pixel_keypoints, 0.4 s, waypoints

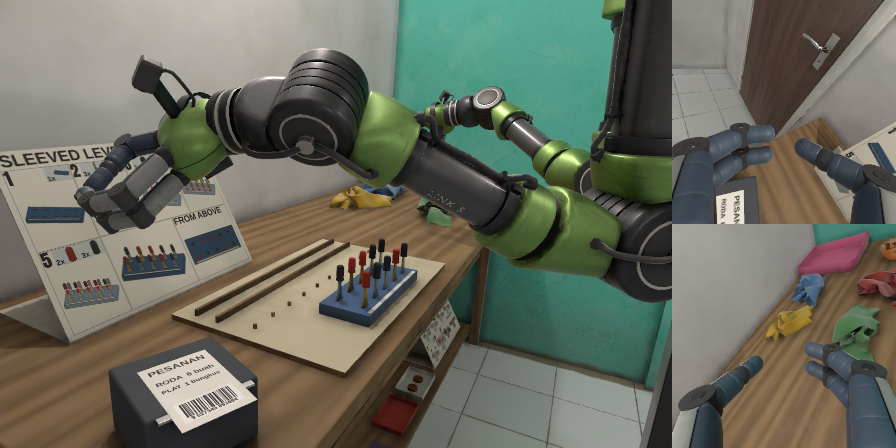R 215 -228 1241, -33 25 91, 92 30 25, 45, tips 0 -32 146, 12 30 147, -12 30 147. L -232 -23 431, -86 51 -6, -38 -55 74, 20, tips 0 19 130, 12 -18 131, -12 -18 130. Base. Camera 364, 4 -96 -27

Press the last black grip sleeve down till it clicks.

done
